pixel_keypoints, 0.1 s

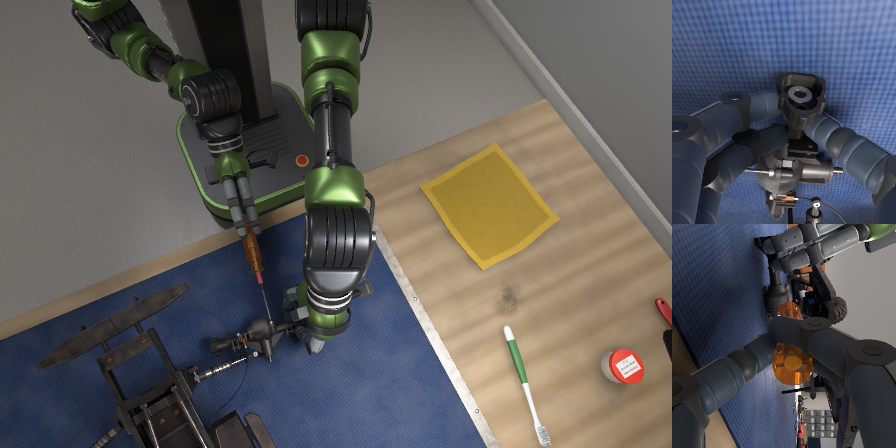R -146 13 709, 30 93 -23, 9 -27 -96, 1, tips 0 -10 143, 12 -1 144, -12 17 145. L -63 153 682, -38 32 87, 30 93 -21, 9, tips 0 20 144, 12 -9 144, -12 -3 145. Camera 722, 6 -36 -93

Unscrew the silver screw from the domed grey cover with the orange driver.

R394416497408514493414509507t500528482i500498499m500460474 L486622502462647503459629500t500465481i500532478m500520489
